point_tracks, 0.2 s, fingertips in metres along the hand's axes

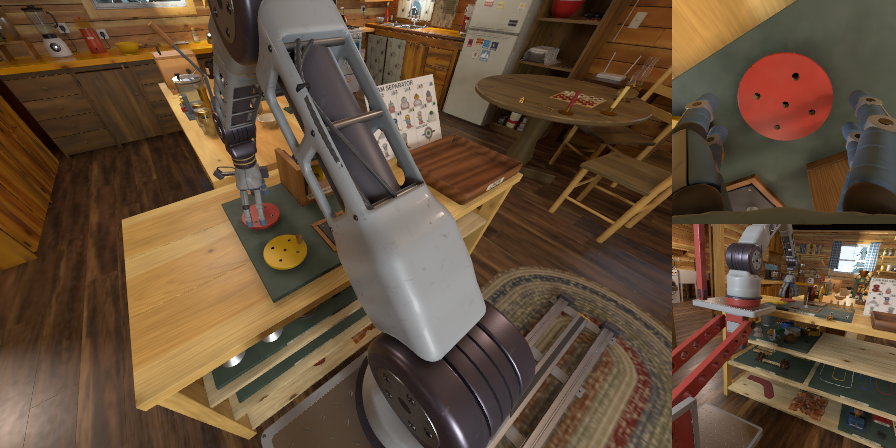R -243 -56 761, 0 71 70, -15 -69 70, 126, tips 19 -73 147, 18 72 147, -18 73 147, -18 -72 147. Base. Head -34 44. Camera 1385, 0 -71 -70
0: (247.3, 172.0, 0.677)
1: (255.3, 221.2, 0.710)
2: (258.6, 190.9, 0.812)
3 thumb: (0.019, -0.073, 0.147)
4 index: (0.018, 0.072, 0.147)
5 middle: (-0.018, 0.073, 0.147)
6 ring: (-0.018, -0.072, 0.147)
base: (0.000, 0.000, 0.000)
head: (-0.598, 0.775)

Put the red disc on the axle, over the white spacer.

0: (249.5, 178.9, 0.695)
1: (257.3, 226.5, 0.728)
2: (260.2, 196.2, 0.830)
3 thumb: (0.019, -0.072, 0.147)
5 middle: (-0.018, 0.072, 0.147)
head: (-0.596, 0.775)
